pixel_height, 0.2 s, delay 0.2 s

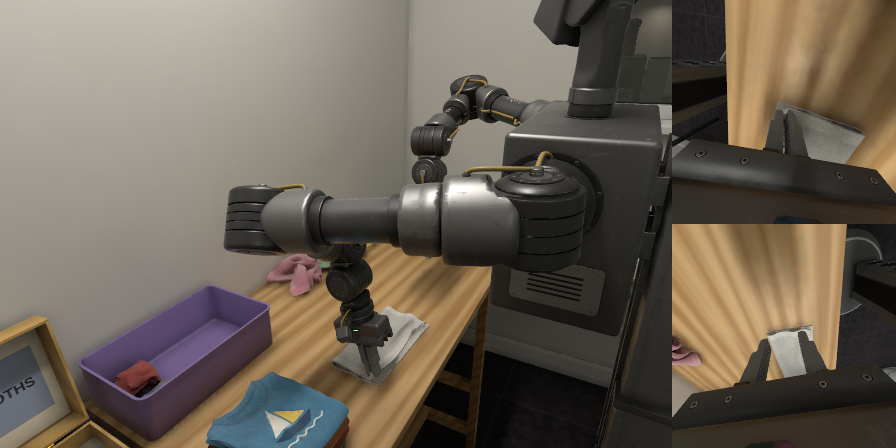R 200 506 1046, -12 98 -18, 83 0 -55, 39. L 52 631 749, 21 97 -14, -80 25 55, 4. Base. Camera 662, -2 37 93, 100 4 0

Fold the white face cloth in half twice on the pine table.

L372369029500500500515 B500500500
